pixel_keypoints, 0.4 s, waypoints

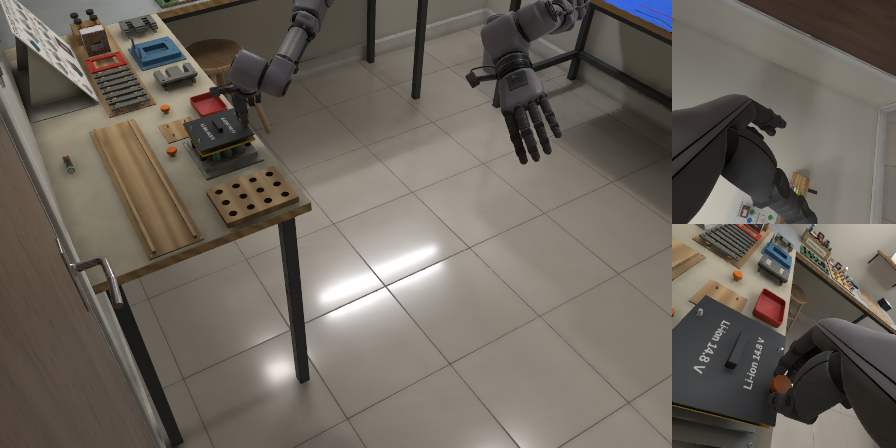R -237 -268 1568, 2 72 69, -28 -66 70, 18, tips 15 30 124, 22 62 126, 5 63 125, -12 43 56, -28 41 51. L 347 -135 1093, 41 90 17, 33 -32 89, 96, tips 15 12 123, 26 -105 124, 5 -106 125, -16 -106 122, -40 -102 103. Base. Camera 1778, -2 -73 -69

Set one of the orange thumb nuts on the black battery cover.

R402282500413350501403339500t500499500i500502500m500501500r500499500l500499501 L668292499693376500690396500 B500500500
